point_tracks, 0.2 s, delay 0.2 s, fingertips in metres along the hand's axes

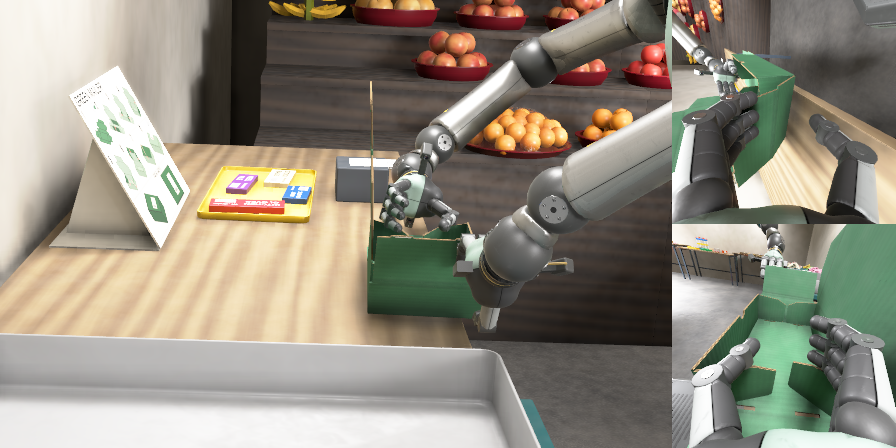R 143 -8 1685, 0 37 -93, -97 -23 -10, 58, tips 0 -38 145, 23 38 147, 0 38 146, -23 36 146. L 196 87 1379, -5 26 97, -2 97 -26, 59, tips 0 39 145, 23 -38 147, 0 -37 147, -23 -38 147. Base. Camera 1309, 4 -96 -27
0: (415.3, 193.4, 1.797)
1: (443.2, 223.5, 1.689)
2: (398.5, 212.6, 1.681)
3 thumb: (0.000, -0.038, 0.145)
4 index: (0.023, 0.038, 0.147)
5 middle: (0.000, 0.038, 0.146)
6 ring: (-0.023, 0.036, 0.146)
10: (496.8, 268.3, 1.263)
11: (479.2, 315.6, 1.369)
12: (478.0, 258.8, 1.389)
13 thumb: (0.000, 0.039, 0.145)
14 index: (0.023, -0.038, 0.147)
15 middle: (0.000, -0.037, 0.147)
16 ring: (-0.023, -0.038, 0.147)
base: (0.000, 0.000, 0.000)

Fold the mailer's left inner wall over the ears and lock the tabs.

0: (416.0, 198.0, 1.800)
1: (444.9, 227.9, 1.692)
2: (398.1, 217.0, 1.685)
3 thumb: (0.000, -0.041, 0.145)
6 ring: (-0.023, 0.036, 0.147)
10: (463.6, 243.0, 1.312)
11: (449.9, 286.7, 1.422)
12: (449.8, 229.2, 1.438)
13 thumb: (0.000, 0.040, 0.145)
15 middle: (0.000, -0.040, 0.147)
